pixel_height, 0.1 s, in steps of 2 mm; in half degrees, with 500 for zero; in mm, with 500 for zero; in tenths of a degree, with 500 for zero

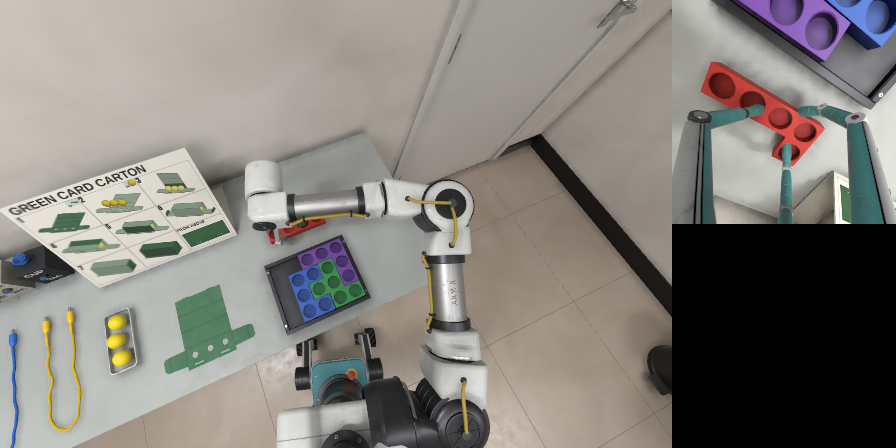R -156 796 290, -1 100 1, -91 -1 -42, 63, tips 0 -40 198, 27 15 198, -34 25 199. Base. Camera 1640, 0 93 36, 100 0 0

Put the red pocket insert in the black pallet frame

R284225434500501500485t500542488i455475479m554460475 B500500500
